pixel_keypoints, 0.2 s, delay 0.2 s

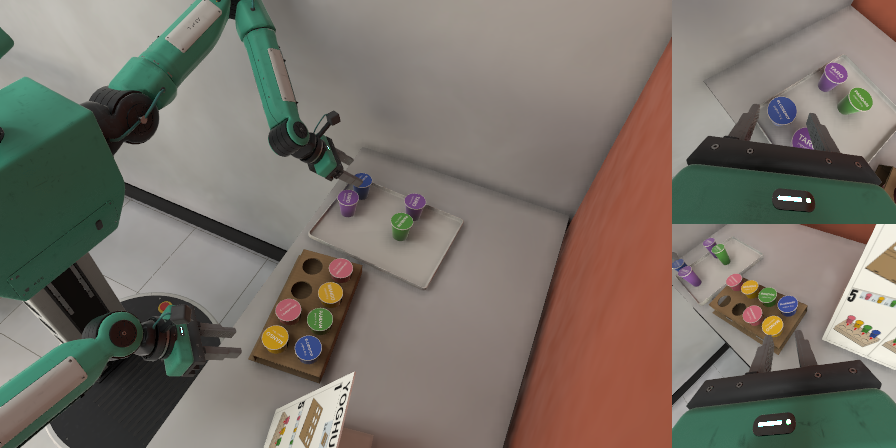R -189 213 903, 72 20 66, 35 71 -60, 32. L 41 -133 1263, 71 29 64, 26 73 -63, 70. Base. Camera 982, -1 -64 -77

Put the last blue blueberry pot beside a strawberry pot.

R332670500 L486399514524445514514409513 B500500500
